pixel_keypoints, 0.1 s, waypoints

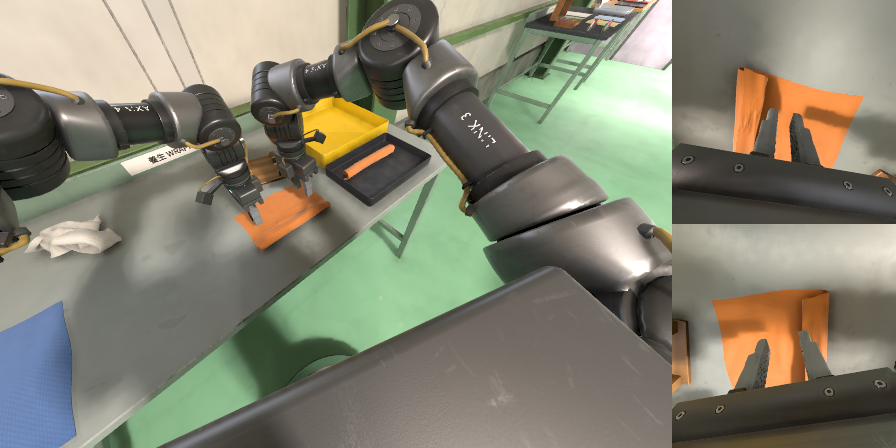R -98 -105 664, 7 57 82, 78 48 -41, 36. L -220 -16 613, 8 68 72, -66 -51 55, 16. Base. Head -22 52. Camera 522, 0 -62 -79

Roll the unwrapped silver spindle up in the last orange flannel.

R456400467457440480474453485 L396435478412485481417495480 B500500500
